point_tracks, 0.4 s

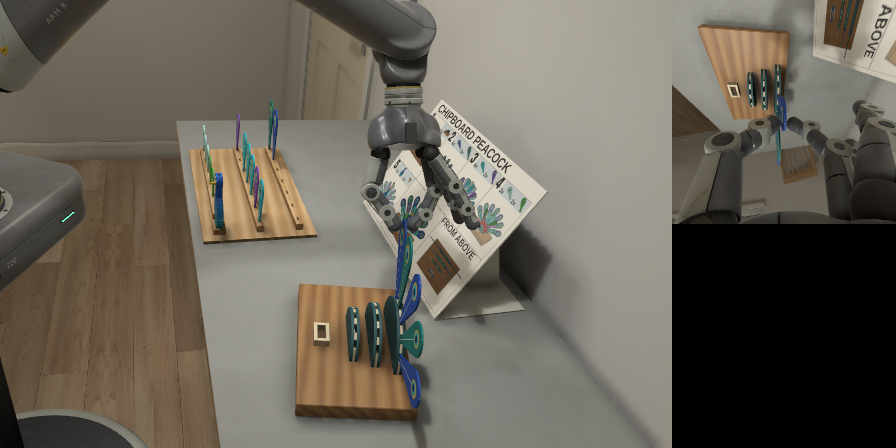R 109 -9 930, 3 98 18, 100 -4 6, 8, tips 0 -17 176, 30 98 175, 0 14 178, -30 101 174. Base. Camera 694, 11 -84 -53
0: (402.8, 141.5, 0.909)
1: (394.8, 217.7, 0.930)
2: (411.9, 217.1, 0.931)
3: (0.000, -0.017, 0.176)
4: (0.030, 0.098, 0.175)
5: (0.000, 0.014, 0.178)
6: (-0.030, 0.101, 0.174)
base: (0.000, 0.000, 0.000)

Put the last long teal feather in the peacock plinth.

0: (390.5, 116.2, 0.940)
1: (381.2, 190.3, 0.963)
2: (400.9, 189.5, 0.966)
3: (0.000, -0.019, 0.176)
4: (0.030, 0.123, 0.158)
5: (0.000, 0.017, 0.178)
6: (-0.030, 0.124, 0.158)
